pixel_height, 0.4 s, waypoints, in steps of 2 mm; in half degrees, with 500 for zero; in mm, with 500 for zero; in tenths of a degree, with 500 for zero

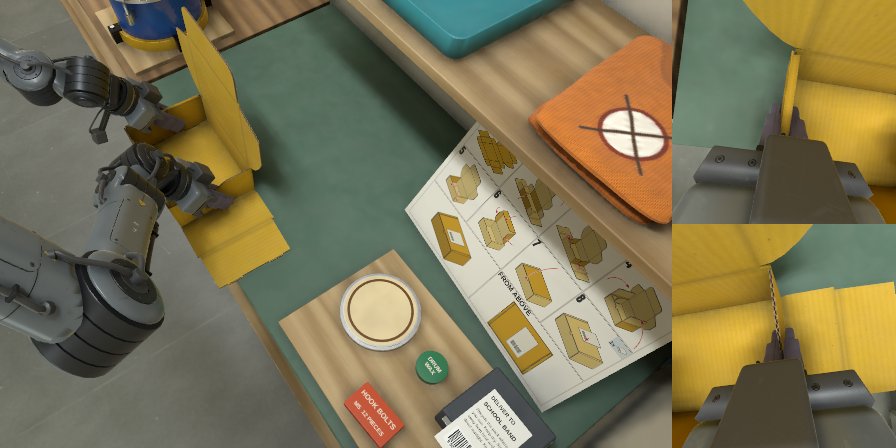R -223 817 528, 43 86 29, 55 0 -83, 6. L -342 802 712, 44 84 32, 52 5 -85, 13. Base. Camera 1638, 0 87 50, 100 1 0

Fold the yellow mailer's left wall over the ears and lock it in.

R220205403501499498494 L175127406503500502498 B500501500
